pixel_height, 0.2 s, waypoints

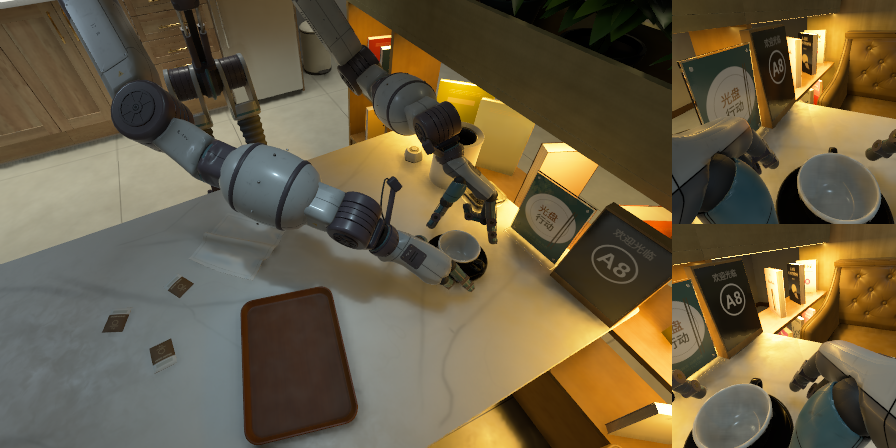R 201 644 439, 45 81 39, 66 0 -76, 85, tips 21 -14 152, 22 129 153, 9 55 93. L 272 646 541, -17 89 -43, -93 1 37, 85, tips 21 14 152, 22 -128 153, 8 -55 93. Camera 691, -3 75 66, 100 4 0

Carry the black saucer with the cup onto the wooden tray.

R440270024500500500501t500500500i501500500m500500500 L460237022500500500500t500500500i500499500m501500500
